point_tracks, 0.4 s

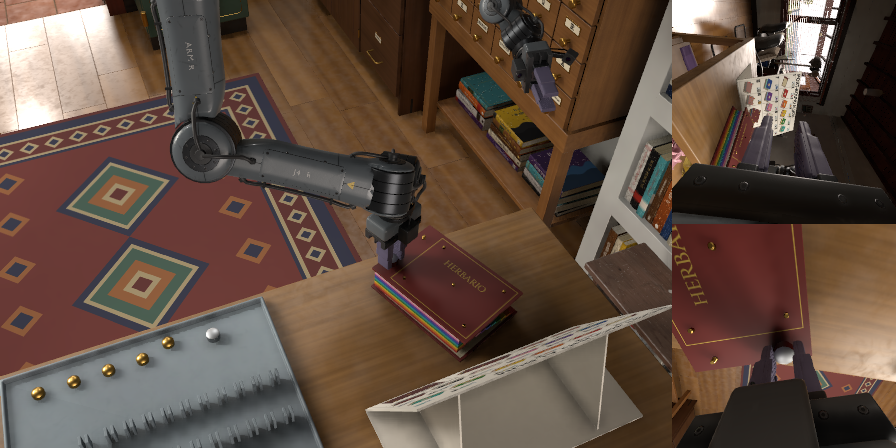R 103 60 1306, 1 68 73, -72 51 -46, 24. L 422 -249 1386, 9 78 -61, -11 -61 -79, 29. Base. Camera 1081, -2 -68 -73
0: (393.3, 210.5, 1.218)
1: (398.2, 248.7, 1.316)
2: (382.2, 261.2, 1.296)
10: (531.5, 59.0, 1.460)
11: (549.0, 88.4, 1.367)
12: (545.8, 106.7, 1.405)
base: (0.000, 0.000, 0.000)

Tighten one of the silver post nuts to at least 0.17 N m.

0: (393.4, 210.4, 1.219)
1: (400.0, 253.1, 1.309)
2: (380.6, 256.7, 1.304)
10: (531.5, 59.1, 1.460)
11: (549.1, 88.4, 1.367)
12: (545.9, 106.7, 1.405)
